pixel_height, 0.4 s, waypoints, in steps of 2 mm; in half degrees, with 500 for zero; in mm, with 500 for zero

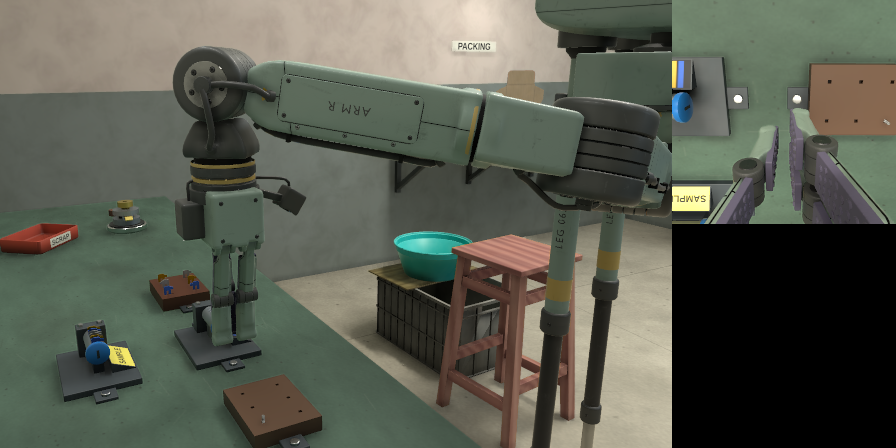R -112 261 586, 0 100 0, 47 0 -88, 8. Camera 1158, 0 25 97, 100 0 0

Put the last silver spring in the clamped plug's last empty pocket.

R250371441500500500501
